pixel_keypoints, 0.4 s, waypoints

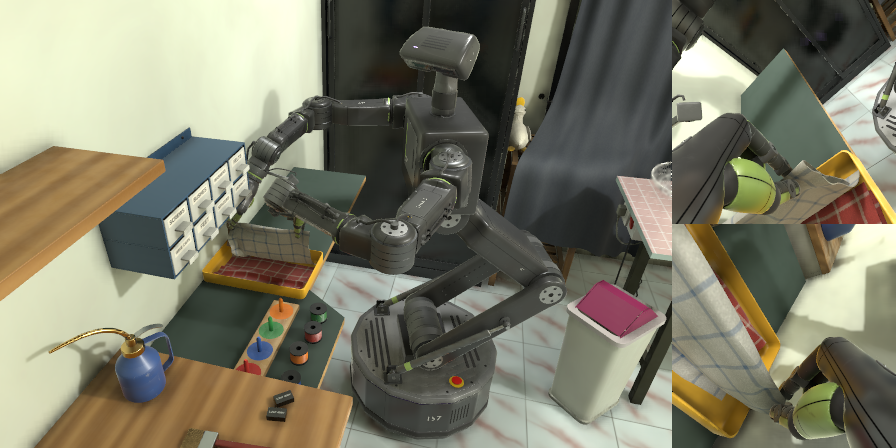R -286 -1 1399, -44 67 61, -26 55 -79, 0, tips 13 39 125, 17 52 126, 6 45 63, -10 43 56, -22 42 51. L -97 19 1340, -9 74 66, -27 63 -73, 0, tips 15 -38 125, 16 -53 126, 6 -45 63, -10 -43 56, -22 -42 51. Base. Camera 1574, 0 -85 -53

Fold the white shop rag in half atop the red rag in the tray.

R410461501397503501394510501t503517494i503482493m500500500r500500499l500500500 L464466498460523496463513501t502481493i503516493m500500500r500500500l501501500 B500500500
